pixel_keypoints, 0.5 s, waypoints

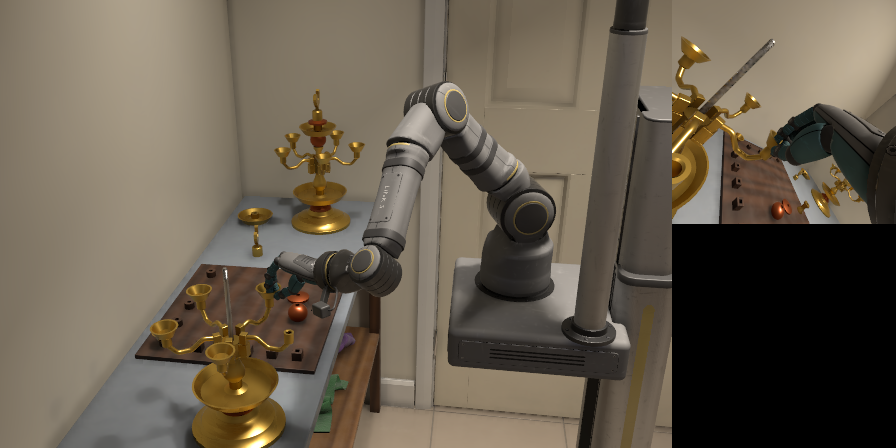R -101 114 1289, -44 61 66, -66 -72 23, 0, tips 13 34 104, 19 47 104, 5 45 105. Base. Camera 857, -2 -91 -42

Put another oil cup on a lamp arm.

R426531514403600513396587512t500515494i500493498m499493496 B500500500
